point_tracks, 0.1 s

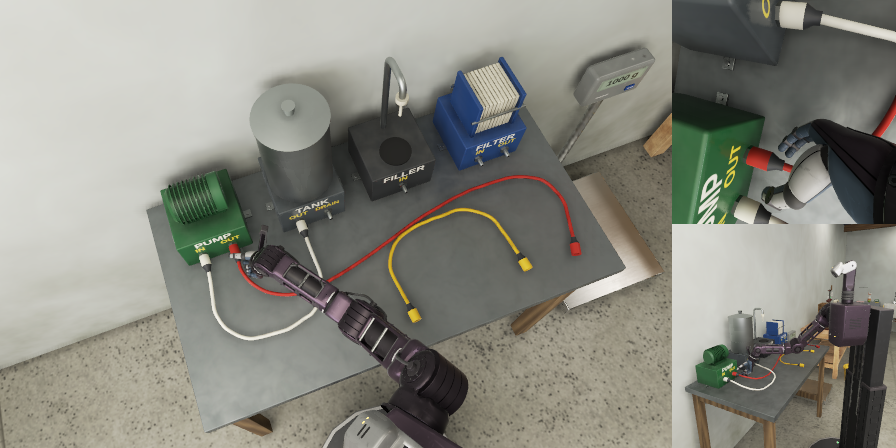R -259 92 1528, -87 -5 50, 47 24 85, 46, tips 13 10 104, 20 69 105, 6 69 105, -9 34 56, -17 33 53. Base. Camera 1488, -3 -41 -91
0: (275.2, 260.7, 1.468)
1: (231.2, 254.7, 1.500)
2: (246.4, 259.4, 1.556)
3: (0.013, 0.010, 0.104)
4: (0.020, 0.069, 0.105)
5: (0.006, 0.069, 0.105)
6: (-0.009, 0.034, 0.056)
7: (-0.017, 0.033, 0.053)
base: (0.000, 0.000, 0.000)

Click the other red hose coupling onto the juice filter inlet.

0: (283.3, 263.5, 1.440)
1: (237.2, 257.5, 1.464)
2: (251.5, 261.8, 1.523)
7: (-0.017, 0.033, 0.052)
